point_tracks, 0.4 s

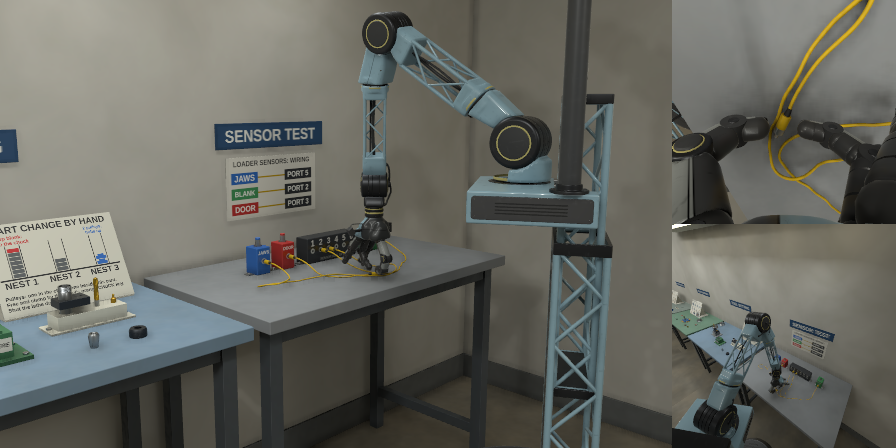R 120 149 2202, 0 98 17, -52 -15 84, 30, tips 0 -28 158, 30 125 157, 0 25 159, -30 121 160. Base. Camera 1397, 0 -98 -17
0: (372.9, 232.7, 2.181)
1: (377.0, 271.1, 2.181)
2: (368.2, 267.9, 2.223)
3: (0.000, -0.028, 0.158)
4: (0.030, 0.125, 0.157)
5: (0.000, 0.025, 0.159)
6: (-0.030, 0.121, 0.160)
base: (0.000, 0.000, 0.000)

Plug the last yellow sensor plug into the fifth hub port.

0: (373.3, 236.3, 2.182)
1: (377.3, 274.6, 2.183)
2: (368.5, 271.3, 2.225)
4: (0.030, 0.125, 0.156)
5: (0.000, 0.025, 0.160)
6: (-0.030, 0.126, 0.156)
